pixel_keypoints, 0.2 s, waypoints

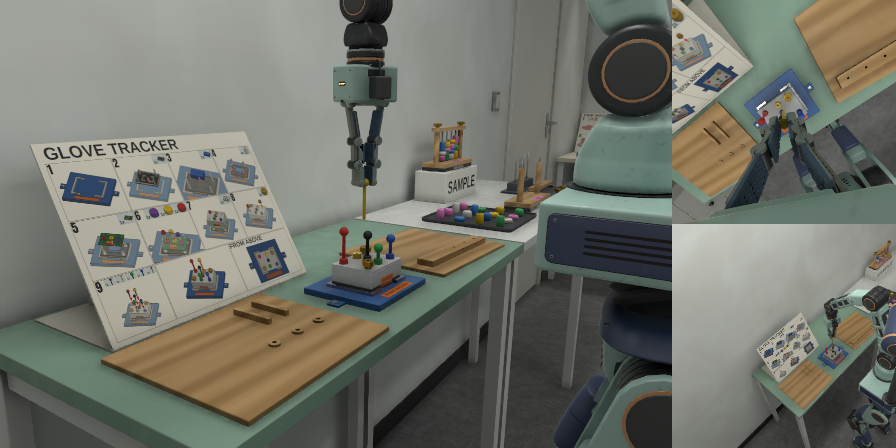R 49 -87 979, 0 97 22, 82 -13 55, 13. Base. Camera 1147, 1 -98 -22

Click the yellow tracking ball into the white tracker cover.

R522335494514441496526440492 B500500500
